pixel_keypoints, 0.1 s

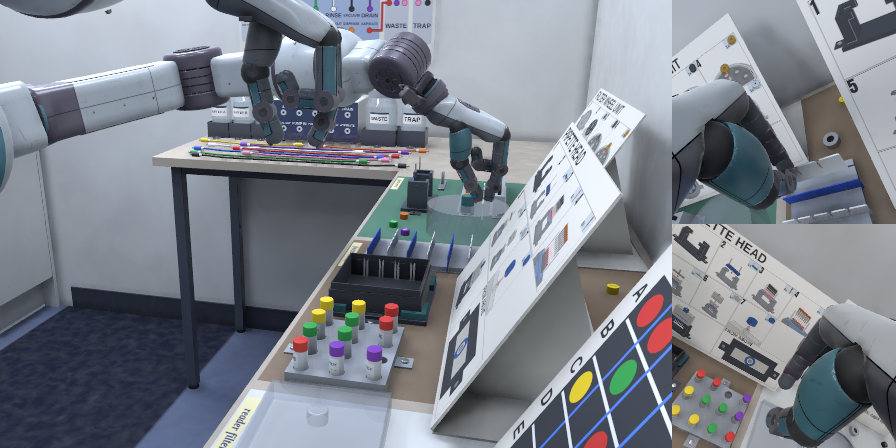R -44 -103 702, 0 95 30, 97 8 -24, 12, tips 22 35 153, 23 81 155, 8 54 93. L 247 -55 1098, 13 94 31, -99 13 5, 0, tips 22 -50 152, 25 -66 154, 8 -54 81. Camera 407, 0 -95 -30

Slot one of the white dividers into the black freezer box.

R457181500446355499471357501t500500500i500500500m500501500 L612335479610443481625441481t501491497i501508497m500499499
